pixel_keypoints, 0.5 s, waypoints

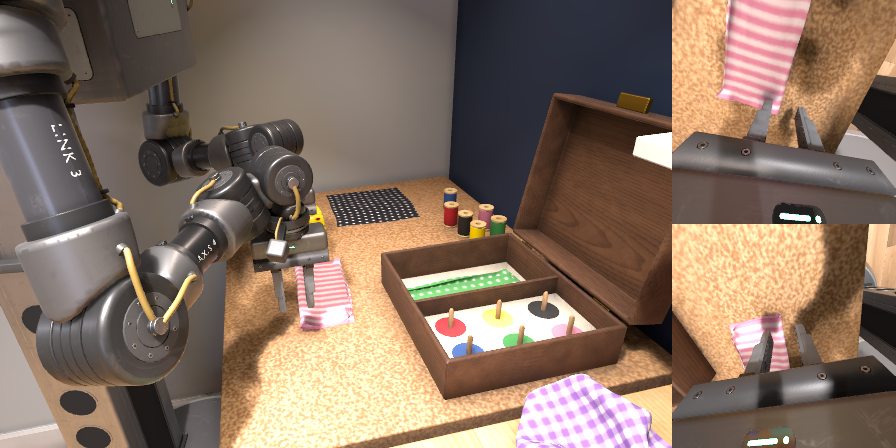R -63 121 709, 7 91 40, -98 14 -15, 33. L -87 52 854, 9 94 34, -98 14 -14, 33. Camera 461, -6 -90 -44

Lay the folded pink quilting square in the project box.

R461537522485632519452638522 L456470520449560520476555517
